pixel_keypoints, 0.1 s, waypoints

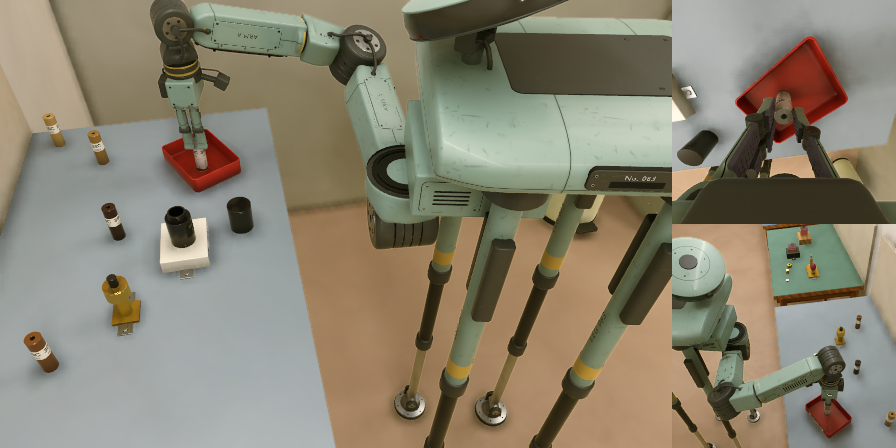R -288 -181 1149, 0 71 70, -1 -70 71, 23. Base. Camera 767, 0 -71 -70

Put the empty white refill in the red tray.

R349292501358382495362357506 B500500500
